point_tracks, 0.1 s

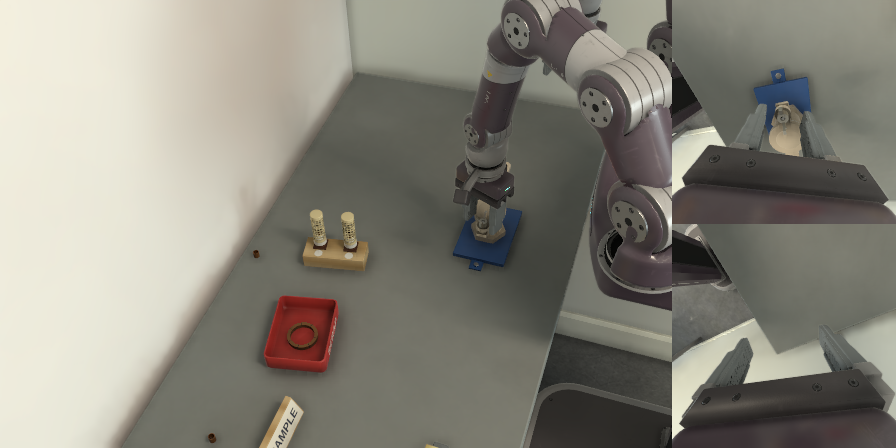R 476 -301 1674, 9 69 71, -80 -38 47, 94. L 274 -10 1549, 9 69 72, -71 -46 53, 48. Base. Camera 1215, -9 -69 -72
0: (578.5, 21.8, 1.589)
1: (598.1, 81.8, 1.648)
2: (545.5, 65.2, 1.701)
10: (484.2, 170.5, 1.462)
11: (467.2, 209.6, 1.567)
12: (496.7, 226.3, 1.530)
base: (0.000, 0.000, 0.000)

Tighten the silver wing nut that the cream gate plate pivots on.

0: (578.4, 21.8, 1.589)
1: (598.1, 81.9, 1.648)
2: (545.4, 65.2, 1.701)
10: (484.3, 170.5, 1.462)
11: (467.5, 209.5, 1.567)
12: (496.6, 226.3, 1.530)
